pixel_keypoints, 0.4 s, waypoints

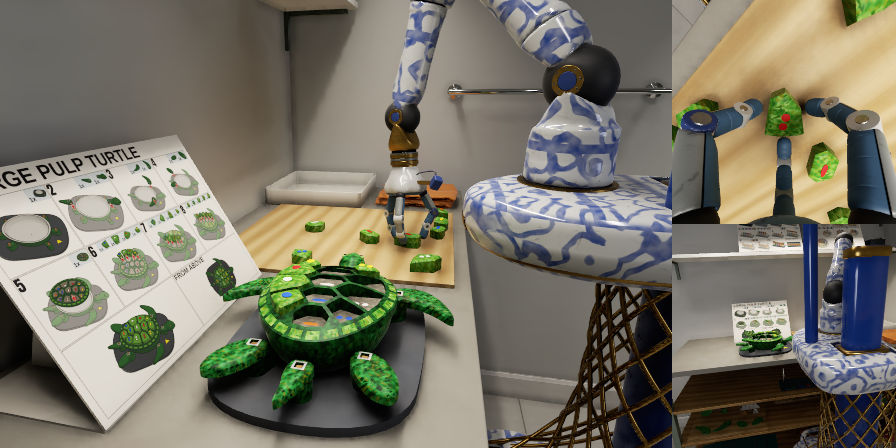R 157 22 997, 7 98 16, -99 8 -8, 52, tips 0 -34 146, 30 17 147, -29 17 147. Base. Camera 1149, -1 -96 -29

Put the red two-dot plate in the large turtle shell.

R568432500582513499559515500t500508500i491495500m509494500 B500500500
